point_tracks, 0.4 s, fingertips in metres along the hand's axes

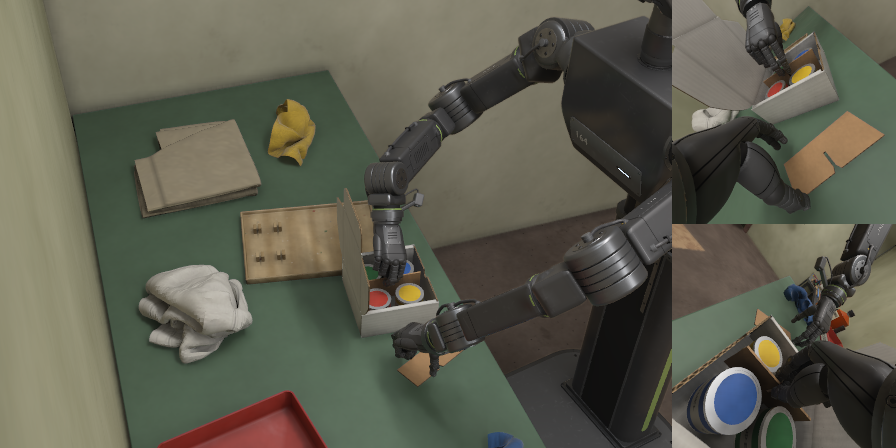R 105 109 1832, -17 79 59, 25 61 -75, 0, tips 14 35 105, 20 46 105, 5 45 105, -9 36 47, -18 35 43. L 153 254 1710, 1 74 67, 69 48 -54, 66, tips 12 0 105, 20 -79 106, 5 -78 106, -8 -34 55, -18 -33 50. Base. Camera 1371, 0 -74 -67
0: (400.3, 230.4, 1.762)
1: (386.0, 274.1, 1.840)
2: (388.9, 280.6, 1.825)
3 thumb: (0.014, 0.035, 0.105)
4 index: (0.020, 0.046, 0.105)
5 middle: (0.005, 0.045, 0.105)
6 ring: (-0.009, 0.036, 0.047)
7 little: (-0.018, 0.035, 0.043)
10: (420.2, 314.8, 1.630)
11: (433.6, 371.1, 1.687)
12: (400.0, 345.3, 1.734)
13 thumb: (0.012, 0.000, 0.105)
14 index: (0.020, -0.079, 0.106)
15 middle: (0.005, -0.078, 0.106)
16 ring: (-0.008, -0.034, 0.055)
17 little: (-0.018, -0.033, 0.050)
base: (0.000, 0.000, 0.000)

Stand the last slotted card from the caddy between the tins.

0: (400.3, 234.6, 1.770)
1: (385.9, 277.7, 1.848)
2: (388.9, 284.4, 1.833)
3 thumb: (0.014, 0.034, 0.105)
4 index: (0.020, 0.047, 0.105)
5 middle: (0.005, 0.047, 0.105)
6 ring: (-0.009, 0.035, 0.047)
10: (420.3, 314.7, 1.630)
11: (433.5, 370.9, 1.687)
12: (400.1, 345.2, 1.734)
14 index: (0.020, -0.078, 0.106)
